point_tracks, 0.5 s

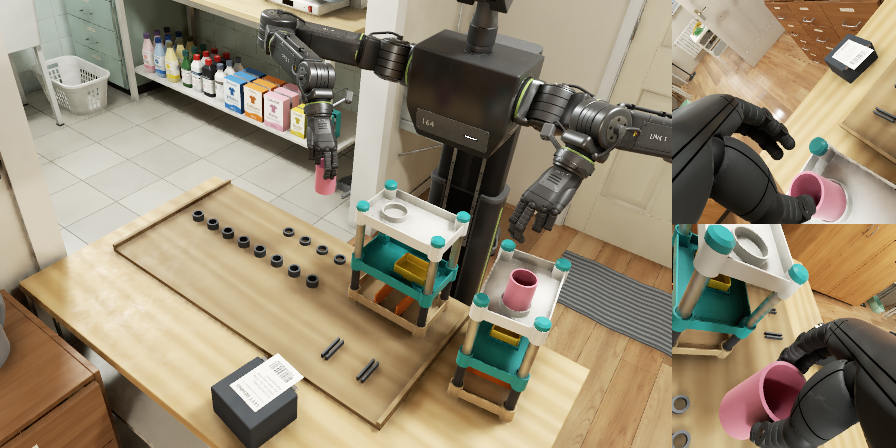R -22 -125 1298, -6 79 61, 22 61 -77, 42, tips 13 11 104, 20 65 105, 5 65 105, -8 35 48, -18 34 43. L 323 9 969, -6 80 60, 77 -35 53, 40, tips 13 -13 104, 20 -65 105, 5 -66 106, -9 -34 56, -18 -33 50. Base. Camera 1796, 6 -79 -61
0: (328.2, 119.8, 1.225)
1: (322.5, 160.5, 1.322)
2: (328.1, 175.0, 1.275)
3: (0.013, 0.011, 0.104)
4: (0.020, 0.065, 0.105)
5: (0.005, 0.065, 0.105)
6: (-0.008, 0.035, 0.048)
7: (-0.018, 0.034, 0.043)
10: (546.8, 167.6, 0.896)
11: (537.1, 222.2, 0.985)
12: (516.1, 234.7, 0.953)
13: (0.013, -0.013, 0.104)
14: (0.020, -0.065, 0.105)
15: (0.005, -0.066, 0.106)
16: (-0.009, -0.034, 0.056)
17: (-0.018, -0.033, 0.050)
base: (0.000, 0.000, 0.000)

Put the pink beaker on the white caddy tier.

0: (374.4, 109.1, 1.123)
1: (369.4, 156.2, 1.214)
2: (367.5, 167.7, 1.177)
3: (0.013, 0.024, 0.103)
4: (0.020, 0.060, 0.104)
5: (0.005, 0.057, 0.103)
6: (-0.008, 0.035, 0.047)
10: (547.2, 167.8, 0.896)
11: (537.4, 222.4, 0.984)
12: (516.4, 234.9, 0.952)
14: (0.020, -0.066, 0.105)
15: (0.005, -0.065, 0.106)
16: (-0.009, -0.034, 0.055)
